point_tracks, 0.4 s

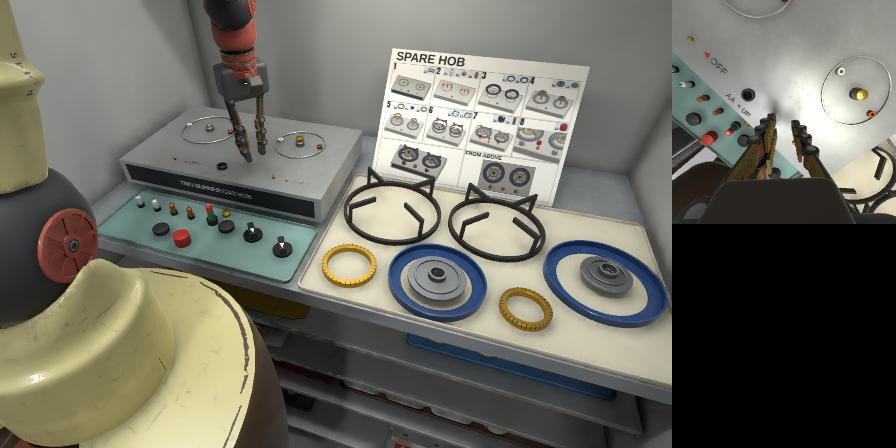R -180 -166 862, 1 76 65, 85 -34 39, 24. Base. Camera 1381, -1 -75 -66
0: (243.4, 92.8, 0.784)
1: (242.5, 149.3, 0.854)
2: (261.5, 143.8, 0.871)
base: (0.000, 0.000, 0.000)

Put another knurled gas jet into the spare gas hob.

0: (231.5, 99.1, 0.769)
1: (234.8, 158.0, 0.833)
2: (248.3, 148.6, 0.862)
